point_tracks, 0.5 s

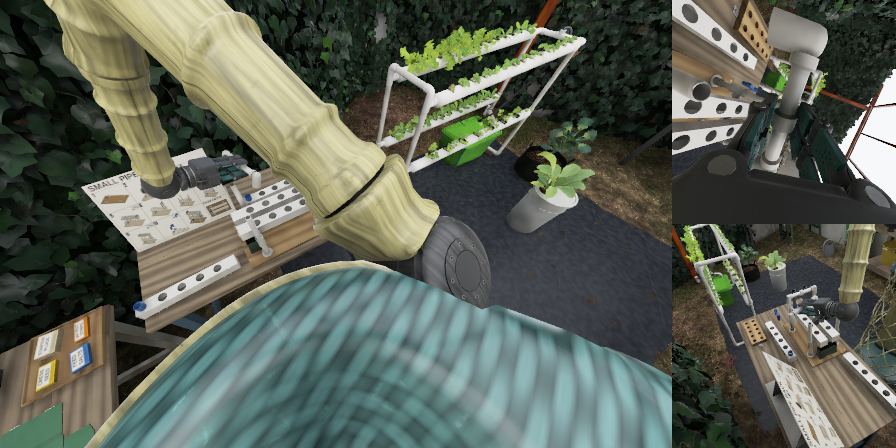R -333 -199 767, 60 -39 70, 24 -75 -62, 28. Base. Camera 854, 0 -56 -83
0: (202.0, 172.8, 0.683)
1: (237.8, 171.0, 0.782)
2: (237.4, 158.3, 0.752)
base: (0.000, 0.000, 0.000)

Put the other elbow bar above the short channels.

0: (186.6, 186.6, 0.656)
1: (228.6, 175.2, 0.712)
2: (226.7, 170.1, 0.696)
